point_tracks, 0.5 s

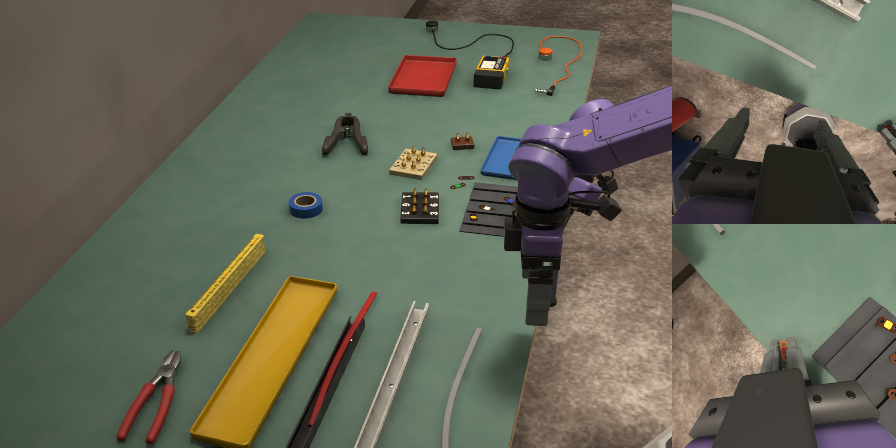R 342 30 1498, -41 90 17, -61 -40 68, 12. L 274 95 1236, 5 84 55, 13 -55 83, 94. Camera 880, -5 -84 -55
0: (572.3, 176.0, 1.478)
1: (547.1, 245.1, 1.487)
2: (532.5, 237.1, 1.509)
10: (540.1, 218.7, 1.171)
11: (531.7, 267.4, 1.283)
12: (536.1, 318.0, 1.189)

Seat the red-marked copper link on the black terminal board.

0: (572.8, 172.5, 1.474)
1: (546.9, 241.5, 1.484)
2: (533.2, 234.1, 1.504)
10: (539.9, 219.1, 1.171)
11: (531.6, 267.8, 1.283)
12: (536.0, 318.5, 1.189)
